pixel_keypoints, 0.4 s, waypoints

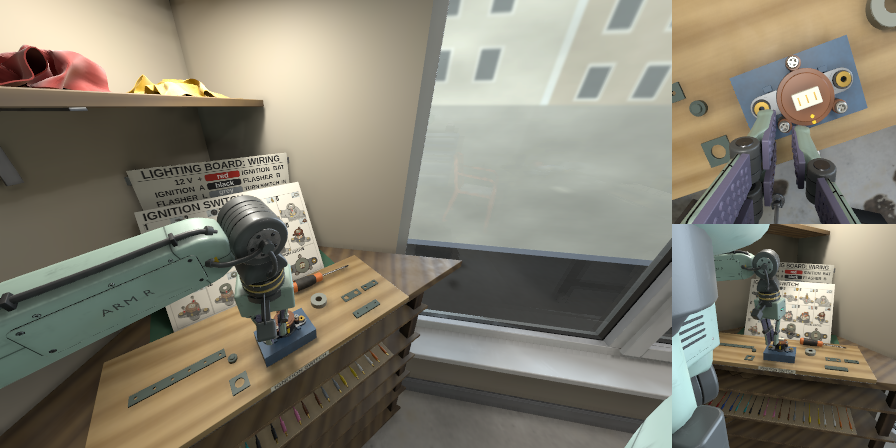R -117 202 434, -5 79 61, 97 -12 22, 12. Base. Camera 484, 0 -88 -47

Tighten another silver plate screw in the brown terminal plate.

R422598498430652513443655488 B500500500
